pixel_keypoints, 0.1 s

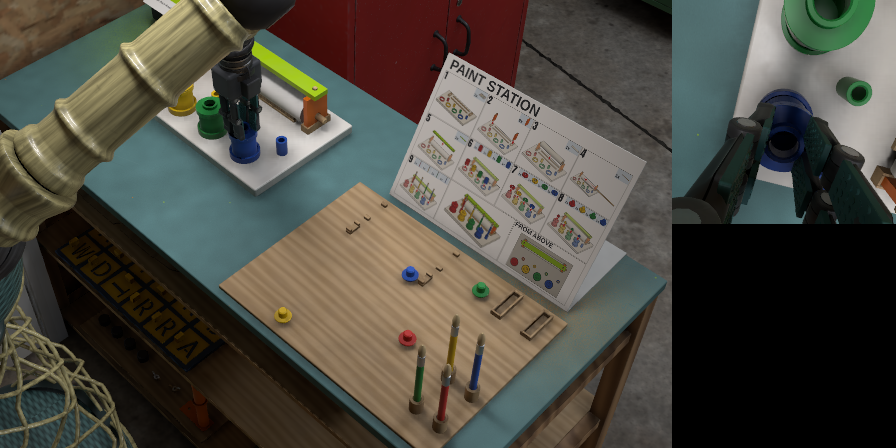R -184 -198 1955, 1 68 73, 71 -52 47, 26. Base. Camera 1407, 0 -68 -73

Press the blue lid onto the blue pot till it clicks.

R401277501401353504409346498 B500500500
